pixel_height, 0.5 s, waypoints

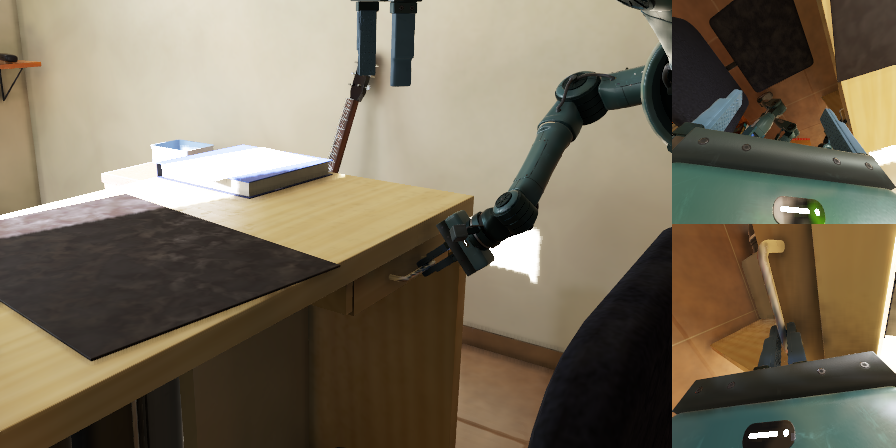R 176 485 1280, -68 63 37, -51 -77 38, 10. L 53 73 814, 0 100 0, -26 0 97, 110. Camera 510, 0 30 95, 100 0 0

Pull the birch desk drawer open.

R445271023499500499497 L381069437
